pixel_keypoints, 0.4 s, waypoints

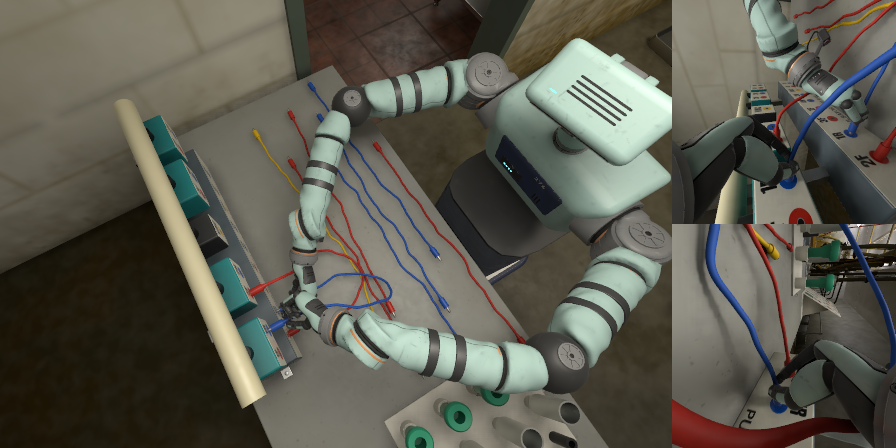R -103 186 849, -55 63 54, 50 77 -39, 0, tips 14 31 103, 14 47 104, 5 37 61. L -93 185 690, -62 51 59, 49 85 -21, 0, tips 13 -31 103, 14 -47 104, 5 -37 61. Base. Camera 912, -2 -34 -94

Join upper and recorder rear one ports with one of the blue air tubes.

R479575499t502520492i503481491m500500496 L485608497451651497446637497t502480491i504519491m500500496 B500500500
